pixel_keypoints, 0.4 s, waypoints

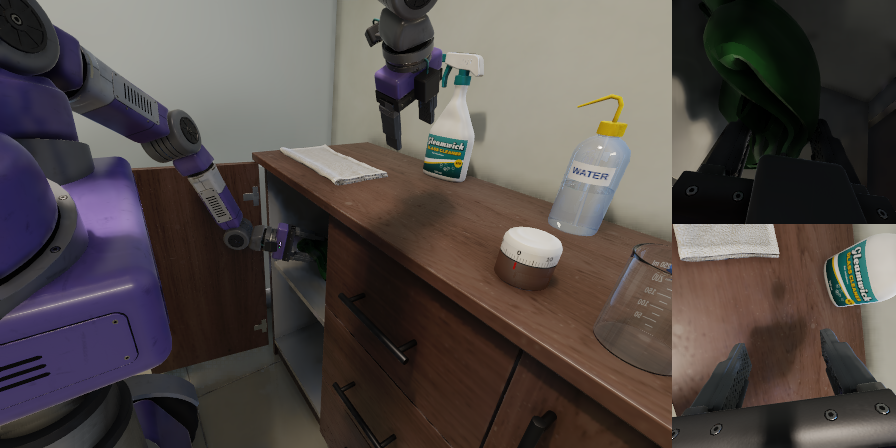R 130 -168 558, 22 54 81, 75 -62 22, 71. L -53 69 922, 96 20 19, 25 -92 -30, 59. Camera 1028, 5 -90 -44

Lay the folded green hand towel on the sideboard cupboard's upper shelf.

R571258500 L434545510476553523468579509
